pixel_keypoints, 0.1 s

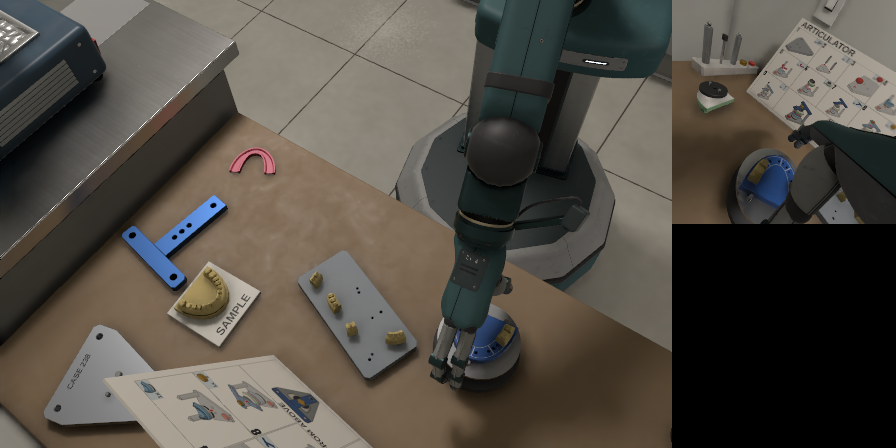R 175 134 759, 25 60 76, -56 73 -38, 96, tips 15 -23 117, 21 117 118, 4 117 119. Camera 797, -9 -52 -85

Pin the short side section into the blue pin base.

R636566461666592467620708465t500500500i500501499m500500500
